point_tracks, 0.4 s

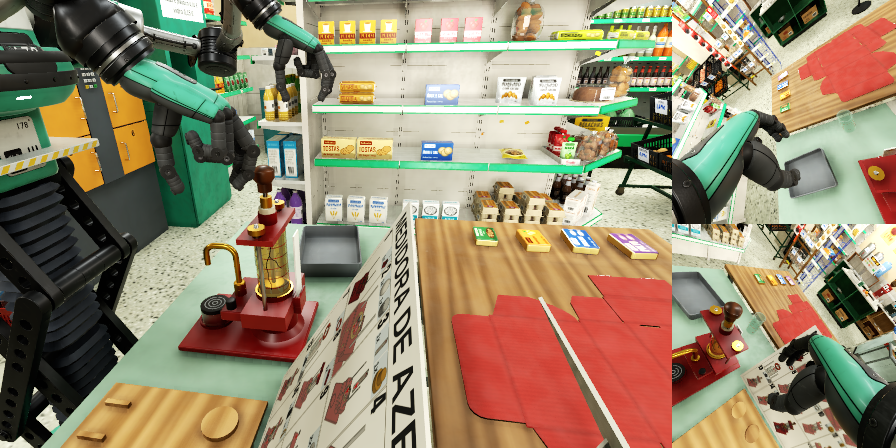R -154 -53 447, 0 91 42, 95 -14 29, 52, tips 15 13 124, 24 79 126, 6 81 125, -10 40 66, -22 39 60. L -60 -246 707, 2 91 41, -99 7 -10, 52, tips 15 -13 124, 24 -79 126, 6 -81 125, -10 -40 66, -21 -39 60. Camera 1255, -1 -91 -41
0: (190.0, 70.4, 0.397)
1: (174.3, 181.8, 0.437)
2: (237.6, 175.5, 0.458)
3: (0.015, 0.013, 0.124)
4: (0.024, 0.079, 0.126)
5: (0.006, 0.081, 0.125)
6: (-0.010, 0.040, 0.066)
7: (-0.022, 0.039, 0.060)
10: (299.3, 21.1, 0.658)
11: (283.8, 93.6, 0.703)
12: (322.1, 92.4, 0.710)
13: (0.015, -0.013, 0.124)
14: (0.024, -0.079, 0.126)
15: (0.006, -0.081, 0.125)
16: (-0.010, -0.040, 0.066)
17: (-0.021, -0.039, 0.060)

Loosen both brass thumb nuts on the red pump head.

0: (217.8, 136.8, 0.445)
1: (209.8, 231.0, 0.487)
2: (251.3, 225.0, 0.502)
3: (0.016, 0.029, 0.123)
4: (0.024, 0.070, 0.124)
5: (0.006, 0.071, 0.124)
6: (-0.010, 0.040, 0.064)
7: (-0.021, 0.039, 0.058)
10: (273.0, 66.4, 0.621)
11: (263.8, 140.2, 0.663)
12: (293.4, 137.8, 0.677)
13: (0.015, -0.029, 0.123)
14: (0.023, -0.070, 0.124)
15: (0.006, -0.071, 0.124)
16: (-0.010, -0.041, 0.065)
17: (-0.020, -0.039, 0.059)
